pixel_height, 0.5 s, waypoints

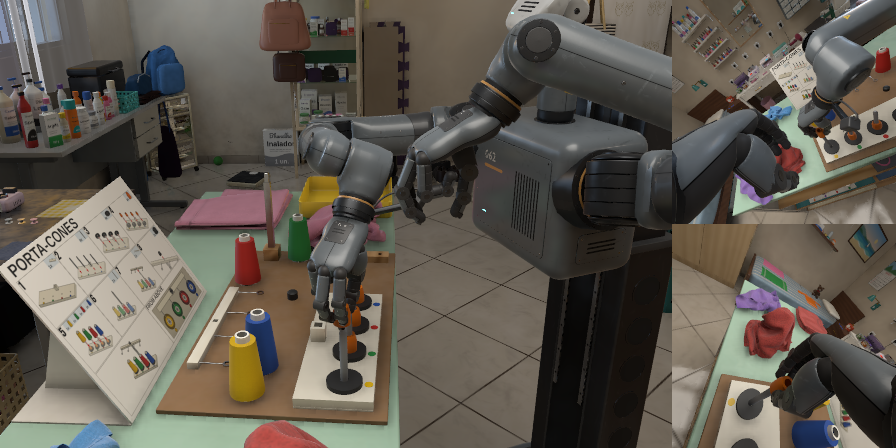R -2 463 804, -2 100 -2, -50 -2 -86, 17, tips 17 29 123, 25 61 125, 6 64 124, -14 42 57. L 124 282 750, 0 100 0, 100 0 8, 34, tips 17 -21 124, 26 -72 124, 6 -73 125, -13 -40 66. Camera 623, -1 37 93, 100 3 0

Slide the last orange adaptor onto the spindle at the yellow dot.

R344339109501500500485t502517495i499491497m500492497r500499500 L436207341t500500500i500500500m500500500r500500500
